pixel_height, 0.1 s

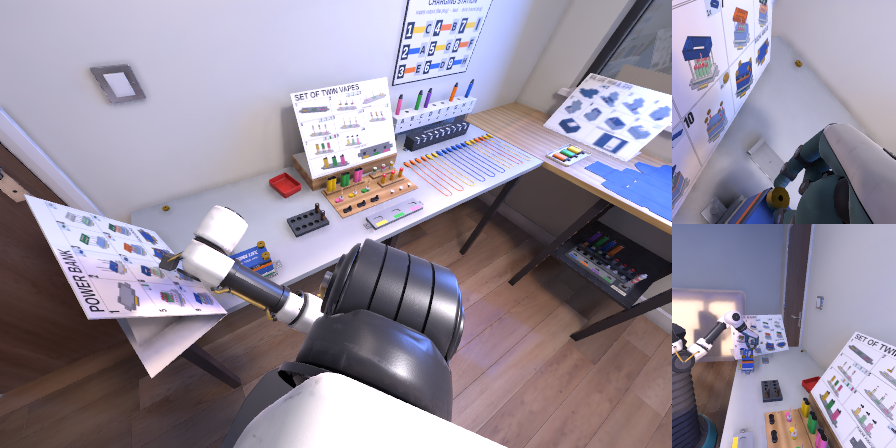R -284 547 365, 0 100 1, -71 -1 71, 5, tips 6 32 124, 17 60 125, 7 45 71, -10 42 63, -22 40 57. Base. Head -69 47. Camera 647, 3 74 67, 100 -3 0

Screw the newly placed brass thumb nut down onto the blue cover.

R221257101500501500495t511510497i500491497m500500499r500500500l500500500 B500500500
